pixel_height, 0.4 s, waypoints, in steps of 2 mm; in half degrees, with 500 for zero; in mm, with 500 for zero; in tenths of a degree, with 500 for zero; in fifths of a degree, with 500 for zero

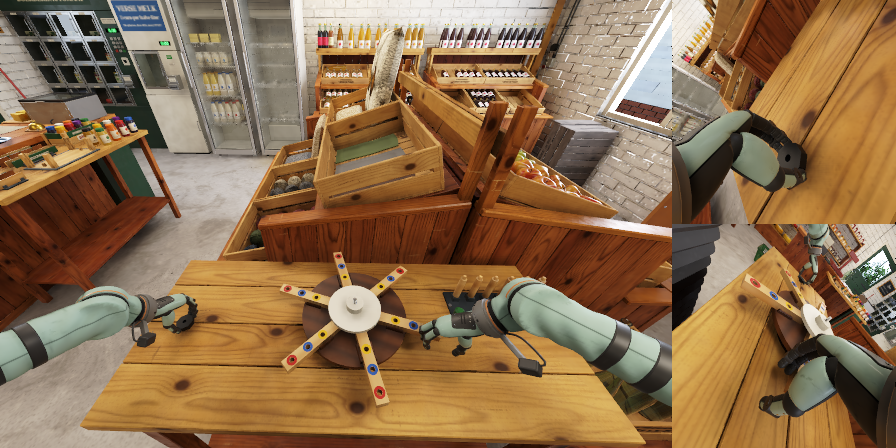R 221 522 253, 0 100 0, -95 0 32, 42, tips 13 12 105, 17 67 106, 4 67 105. L -381 575 345, 0 100 0, -33 0 -94, 31, tips 13 -17 104, 17 -60 105, 3 -61 105. Base. Head 1 32. Camera 1412, 0 61 79, 100 0 0

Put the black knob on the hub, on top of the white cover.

R441347445500500500501t500500500i500500500m500499500 L184316428500496500485t502476493i500515496m500510497 B500500500
